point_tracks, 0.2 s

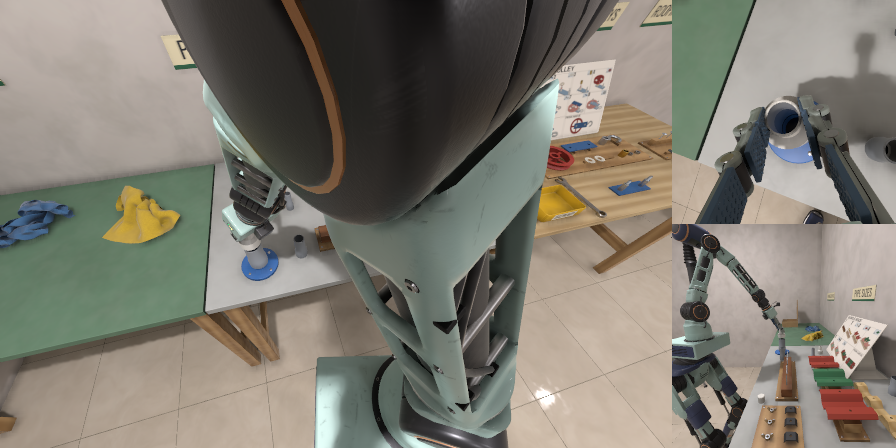R -225 17 648, -38 24 89, 70 -55 45, 31. Base. Camera 691, 0 -63 -78
0: (249.4, 217.1, 0.541)
1: (236.3, 235.4, 0.636)
2: (253.7, 224.1, 0.659)
base: (0.000, 0.000, 0.000)

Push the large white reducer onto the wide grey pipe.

0: (249.2, 217.4, 0.543)
1: (241.7, 232.3, 0.645)
2: (248.7, 227.7, 0.654)
